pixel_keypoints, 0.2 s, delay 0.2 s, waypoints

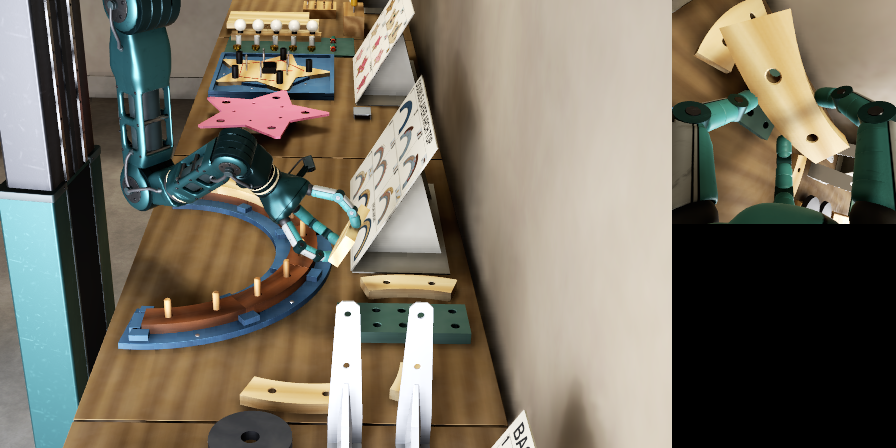R 3 26 1704, 78 62 8, 13 -3 -99, 63, tips 0 -38 152, 38 22 152, -33 19 152. Base. Camera 1788, 2 -89 -45

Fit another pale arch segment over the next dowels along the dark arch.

R439446524486518515504484537t500505499i488492497m507500499 B500500500
